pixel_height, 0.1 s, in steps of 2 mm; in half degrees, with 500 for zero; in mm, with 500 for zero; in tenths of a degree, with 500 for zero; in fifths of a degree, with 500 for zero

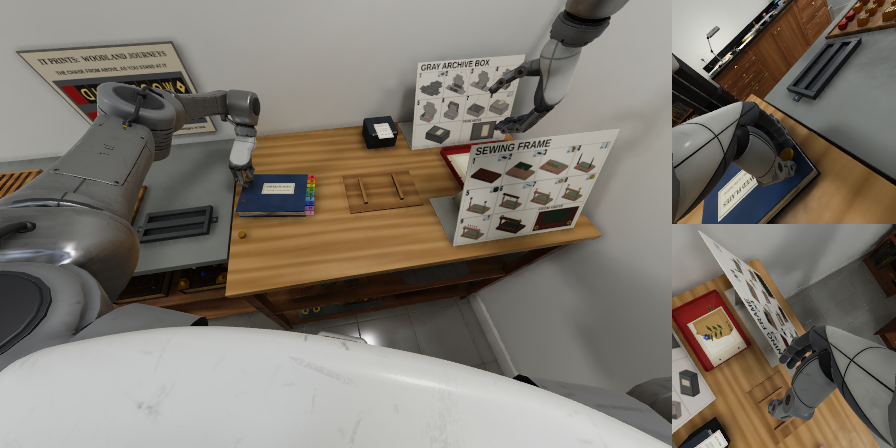R 369 277 488, -27 76 59, 46 64 -62, 60, tips 12 13 134, 25 88 135, 7 89 136, -11 89 131. L -310 580 558, 0 100 1, 21 -1 98, 17, tips 16 -33 134, 26 -67 135, 6 -67 135, -11 -45 65. Base. Head 9 57. Camera 1512, 0 84 54, 100 0 0

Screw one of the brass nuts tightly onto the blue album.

R502104618500500500499t500500500i500500500m500500500r500500500 L247178466500552501485t500491498i499505499m500504499r500501501 B500500500
